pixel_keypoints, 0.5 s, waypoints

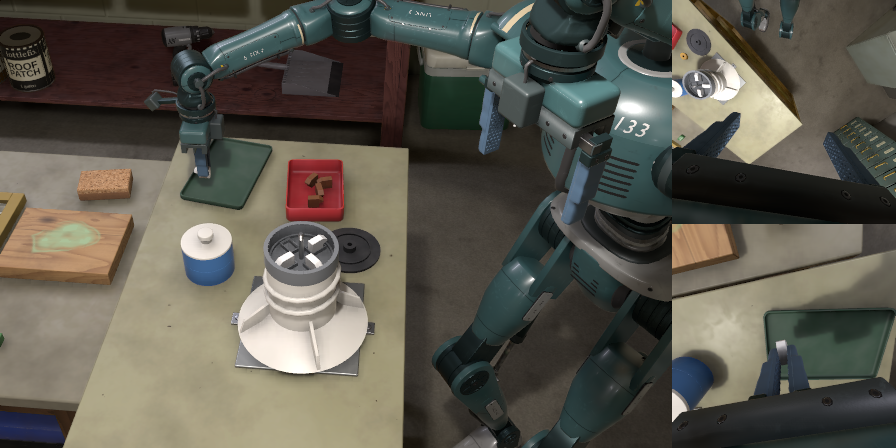R -252 -109 1478, -2 74 68, 5 -68 74, 10. L 187 -49 743, -2 73 68, 52 59 -62, 110. Base. Camera 1002, 1 -73 -68

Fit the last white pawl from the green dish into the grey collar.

R390327377394420387399410382 L718262500 B500500500
